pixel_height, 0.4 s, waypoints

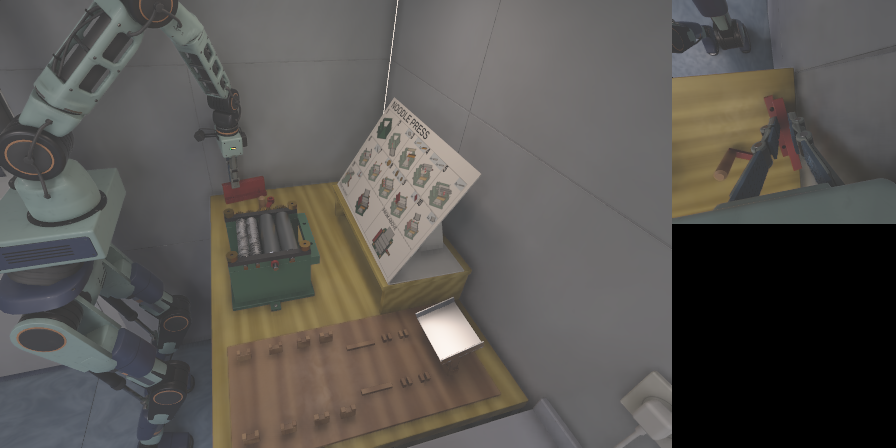R -310 626 1015, -6 99 12, -43 -14 89, 17. Base. Camera 700, 3 62 79, 100 -4 0

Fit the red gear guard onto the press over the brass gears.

R232169121497525502489 B500500500
